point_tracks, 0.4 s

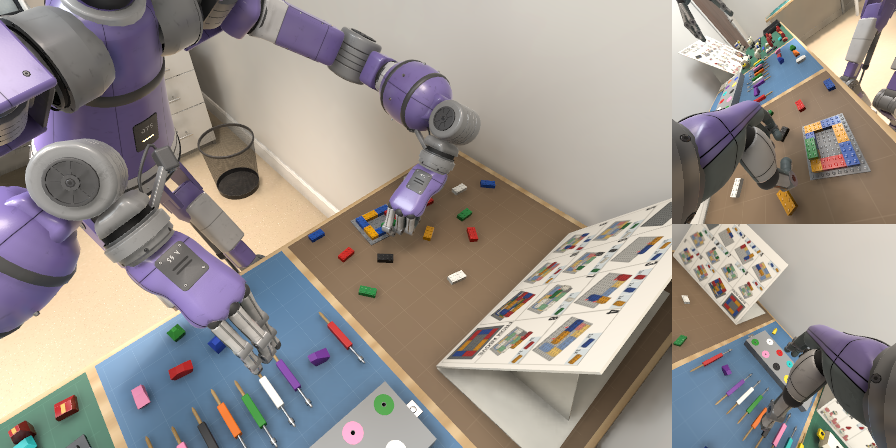R -124 116 478, 4 66 75, 85 37 -37, 96, tips 15 -12 123, 21 106 124, 4 106 125, -13 107 122. L 134 5 811, 4 66 75, 67 -57 47, 18, tips 17 -24 107, 17 -71 108, 6 -43 74, -10 -40 66. Base. Camera 655, -4 -66 -75
0: (201.3, 260.9, 0.389)
1: (194.4, 299.7, 0.500)
2: (268.7, 344.6, 0.457)
3: (0.015, -0.012, 0.123)
4: (0.021, 0.106, 0.124)
5: (0.004, 0.106, 0.125)
6: (-0.013, 0.107, 0.122)
10: (407.7, 181.4, 0.721)
11: (407.2, 220.0, 0.820)
12: (396.1, 231.0, 0.802)
13: (0.017, -0.024, 0.107)
14: (0.017, -0.071, 0.108)
15: (0.006, -0.043, 0.074)
16: (-0.010, -0.040, 0.066)
base: (0.000, 0.000, 0.000)

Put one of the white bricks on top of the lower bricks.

0: (201.5, 261.1, 0.389)
1: (194.5, 299.8, 0.500)
2: (268.8, 344.7, 0.457)
10: (439.4, 200.0, 0.687)
11: (429.6, 236.7, 0.789)
12: (429.8, 251.6, 0.764)
13: (0.017, -0.025, 0.107)
14: (0.017, -0.070, 0.108)
